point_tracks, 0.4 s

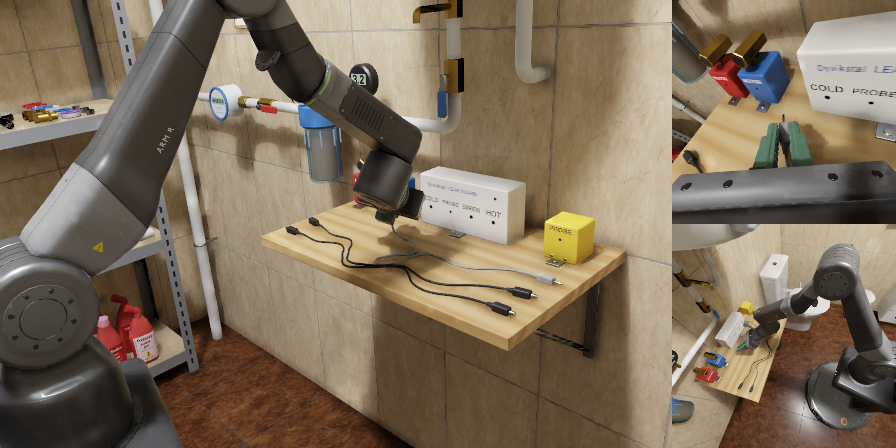R 119 -31 1124, 21 16 97, 93 28 -25, 12. Base. Camera 445, -8 -93 -37
0: (388.8, 194.4, 1.008)
1: (388.3, 204.8, 1.128)
2: (404.0, 209.2, 1.120)
base: (0.000, 0.000, 0.000)

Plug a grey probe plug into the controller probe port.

0: (397.3, 197.2, 0.983)
1: (413.5, 209.6, 1.094)
2: (422.4, 214.3, 1.084)
